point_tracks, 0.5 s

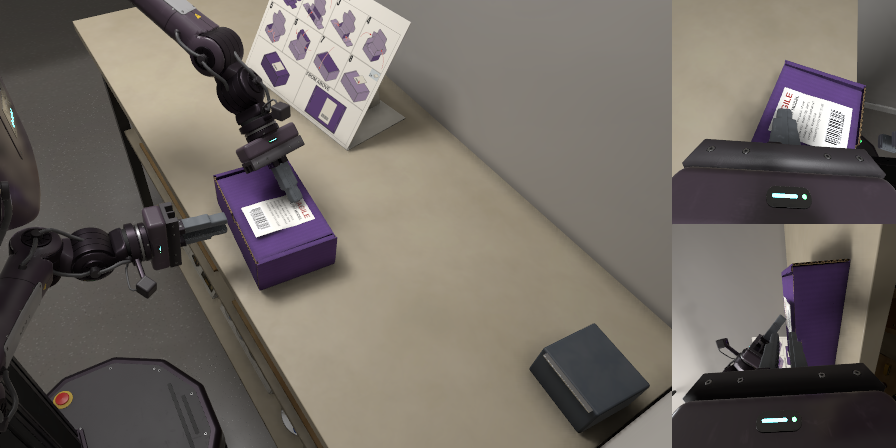R -202 0 940, 88 -23 41, -15 68 72, 13. L -77 -53 1003, 44 88 20, -75 48 -46, 0. Base. Camera 1665, 6 -65 -76
0: (147.0, 239.8, 0.891)
1: (218.2, 216.4, 0.928)
2: (218.2, 229.4, 0.952)
10: (263.1, 134.9, 0.979)
11: (289.1, 196.5, 0.998)
12: (297.6, 191.6, 1.008)
base: (0.000, 0.000, 0.000)

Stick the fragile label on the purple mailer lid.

0: (147.8, 244.0, 0.884)
1: (219.5, 220.2, 0.920)
2: (219.5, 233.2, 0.944)
10: (260.3, 133.7, 0.974)
11: (285.9, 195.8, 0.995)
12: (294.6, 190.8, 1.004)
